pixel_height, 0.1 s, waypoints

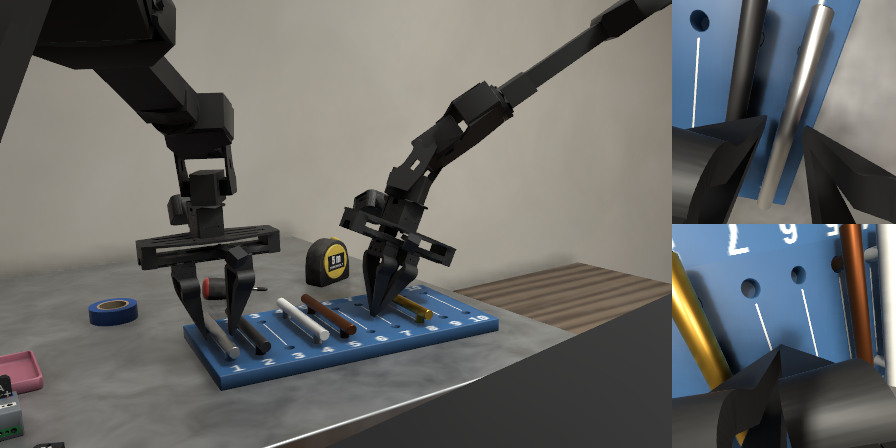R 39 249 767, -37 90 -20, -83 -43 -37, 0. L -141 241 689, 1 100 0, -91 0 -42, 27. Camera 277, -1 19 98, 100 3 0

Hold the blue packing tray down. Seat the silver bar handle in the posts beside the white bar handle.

R374305027501501500500 L215326035500499500480
